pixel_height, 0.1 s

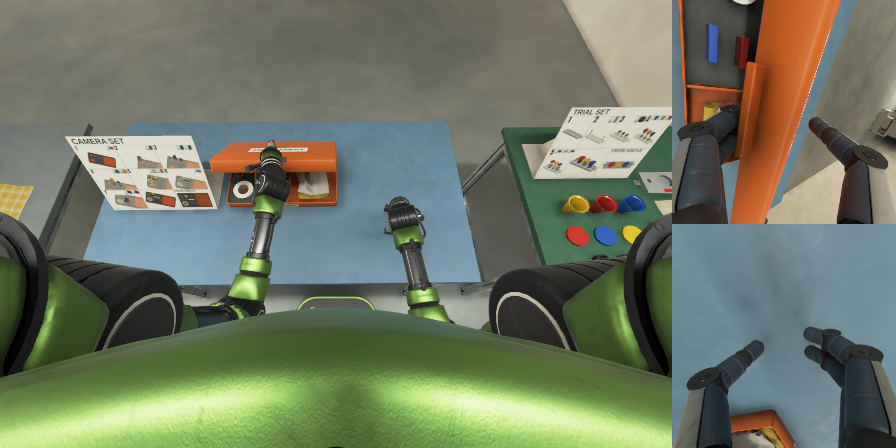R 205 881 349, 0 100 5, -23 5 -97, 44, tips 0 -31 146, 12 29 146, -12 30 147. L -205 752 528, -9 81 58, -17 -59 79, 56, tips 0 36 145, 12 -36 147, -12 -37 146. Base. Head 0 69. Camera 953, 0 93 36, 100 0 0

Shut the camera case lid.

R390221072500500500501t500500500i500500500m500500499 L277167182507500501501t500500500i500499500m500501500 B500500500 E500499
